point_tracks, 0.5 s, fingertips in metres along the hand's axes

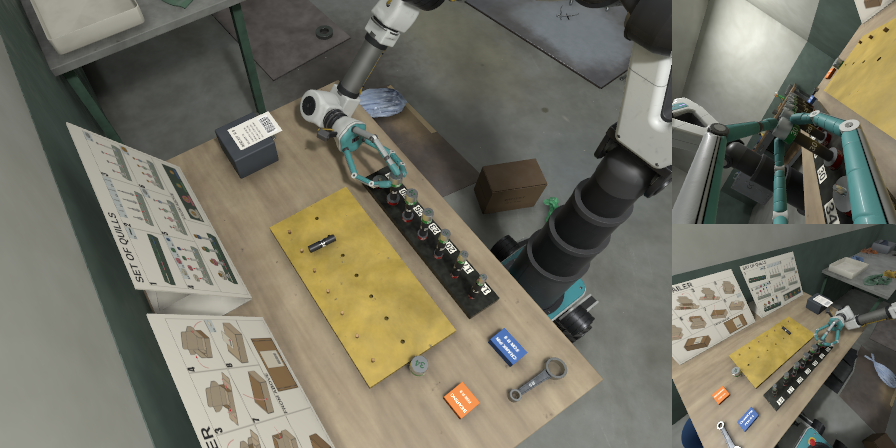R 129 -105 1016, 59 65 -48, 6 56 83, 26, tips 0 -17 201, 21 5 199, -20 3 199. Base. Camera 946, -4 -49 -87
0: (360.1, 144.4, 1.074)
1: (394.2, 168.5, 0.997)
2: (393.3, 181.9, 1.035)
3 thumb: (0.000, -0.017, 0.201)
4 index: (0.021, 0.005, 0.199)
5 middle: (-0.020, 0.003, 0.199)
base: (0.000, 0.000, 0.000)

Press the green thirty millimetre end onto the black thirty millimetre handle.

0: (360.3, 144.5, 1.074)
1: (394.5, 166.4, 0.991)
2: (393.3, 184.2, 1.042)
3 thumb: (0.000, -0.026, 0.199)
4 index: (0.025, 0.013, 0.199)
5 middle: (-0.022, 0.012, 0.200)
